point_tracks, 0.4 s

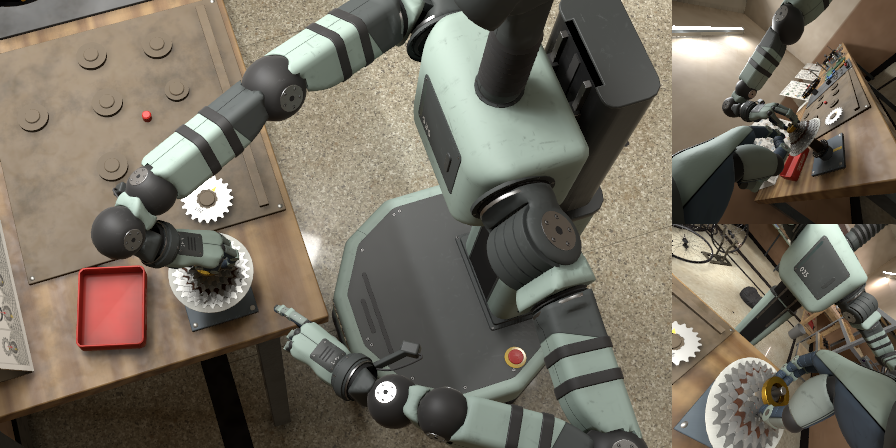R -193 54 1545, 0 37 93, 99 -12 5, 37, tips 14 16 105, 20 65 106, 5 66 106, -8 36 47. L -52 167 1499, -39 6 92, 69 68 25, 0, tips 27 -65 79, 24 -93 102, 4 -34 54, -8 -32 49. Base. Camera 2453, 1 -37 -93
0: (195.2, 229.9, 1.434)
1: (185.9, 261.7, 1.544)
2: (224.0, 257.2, 1.547)
3: (0.014, 0.016, 0.105)
4: (0.020, 0.065, 0.106)
5: (0.005, 0.066, 0.106)
6: (-0.008, 0.036, 0.047)
10: (331.1, 342.8, 1.389)
11: (303.5, 343.2, 1.502)
12: (293.8, 334.2, 1.497)
13: (0.027, -0.065, 0.079)
14: (0.024, -0.093, 0.102)
15: (0.004, -0.034, 0.054)
16: (-0.008, -0.032, 0.049)
base: (0.000, 0.000, 0.000)

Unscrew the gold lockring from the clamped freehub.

0: (195.3, 231.1, 1.434)
1: (183.1, 262.8, 1.544)
2: (226.6, 257.9, 1.547)
3: (0.014, 0.012, 0.105)
4: (0.020, 0.069, 0.106)
5: (0.006, 0.069, 0.106)
10: (331.0, 343.1, 1.389)
11: (303.5, 343.4, 1.502)
12: (293.7, 334.4, 1.497)
13: (0.028, -0.066, 0.080)
16: (-0.008, -0.032, 0.050)
